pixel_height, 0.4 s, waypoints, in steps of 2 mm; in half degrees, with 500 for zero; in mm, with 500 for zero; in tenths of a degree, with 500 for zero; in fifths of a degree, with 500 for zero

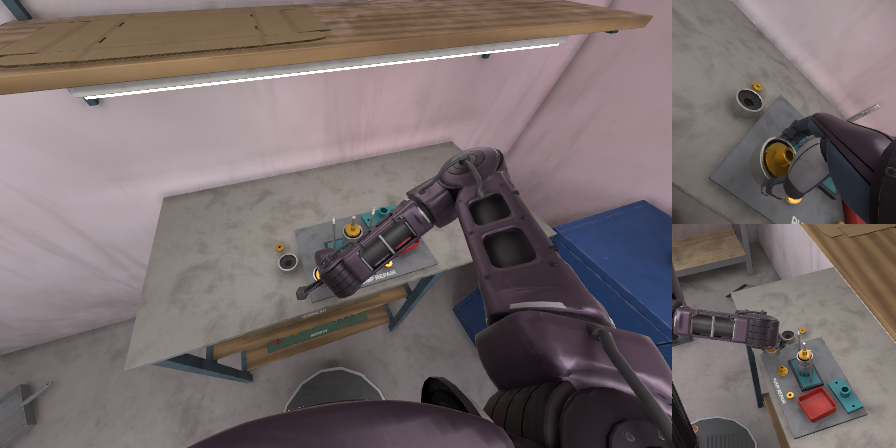R -31 548 266, 0 100 0, -29 0 96, 50, tips 12 7 105, 21 70 105, 5 69 105, -8 35 47, -18 35 43. Base. Head -7 52. Camera 1522, 0 78 62, 100 0 0

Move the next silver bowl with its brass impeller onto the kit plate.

R324278469500500500486t504542487i498478495m499478493r500500500l500500500 B500500500
